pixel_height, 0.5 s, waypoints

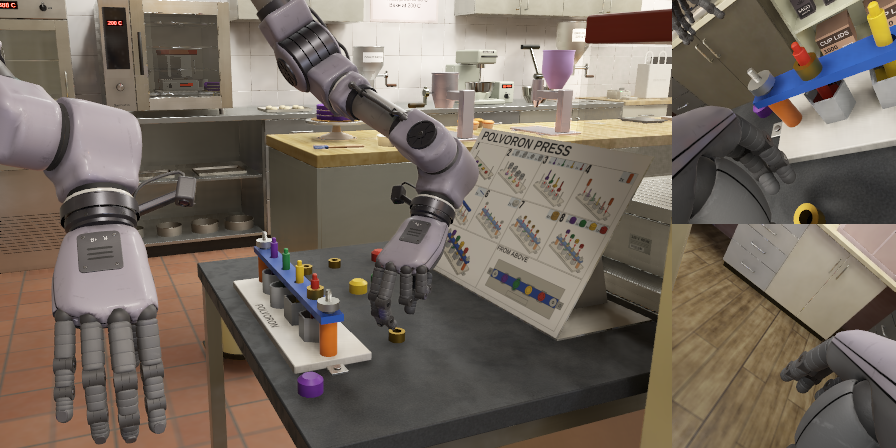R -171 273 496, 0 100 0, 36 0 -93, 96, tips 15 -12 123, 26 105 124, 5 106 125, -16 106 122, -40 102 103. L 89 353 855, 0 100 0, 63 0 78, 44, tips 14 -17 124, 23 -76 126, 5 -76 125, -11 -40 66, -27 -38 59. Base. Camera 397, 0 25 97, 100 0 0

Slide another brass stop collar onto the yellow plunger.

R135385124 L396325021500500500487t501493500i499508500m500507500r500500499l500500500 B500500500
